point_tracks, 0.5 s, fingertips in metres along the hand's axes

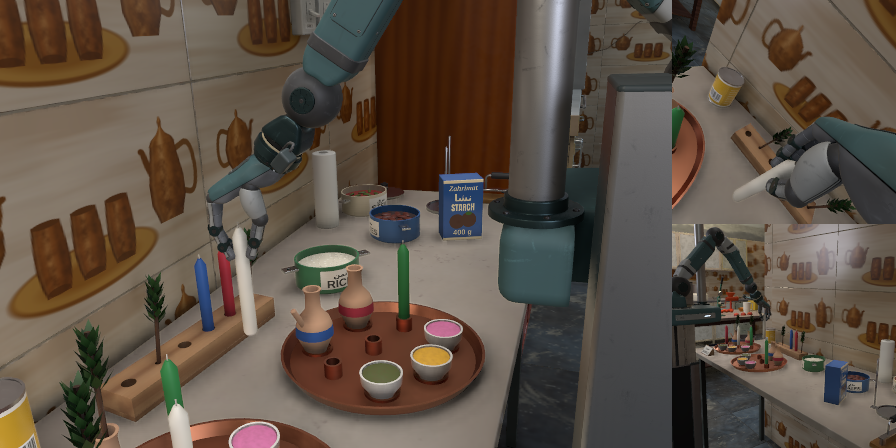R -133 36 815, 4 95 32, -95 -6 30, 12, tips 15 32 124, 24 58 125, 7 59 125. Base. Camera 529, -5 -95 -32
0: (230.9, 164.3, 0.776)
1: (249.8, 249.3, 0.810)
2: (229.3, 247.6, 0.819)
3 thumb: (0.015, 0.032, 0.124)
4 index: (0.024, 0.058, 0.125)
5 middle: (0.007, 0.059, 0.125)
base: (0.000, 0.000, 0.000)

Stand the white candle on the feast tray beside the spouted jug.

0: (318.6, 142.8, 0.824)
1: (329.6, 224.1, 0.857)
2: (317.6, 222.6, 0.866)
3 thumb: (0.017, 0.049, 0.118)
4 index: (0.022, 0.049, 0.122)
5 middle: (0.006, 0.050, 0.121)
base: (0.000, 0.000, 0.001)
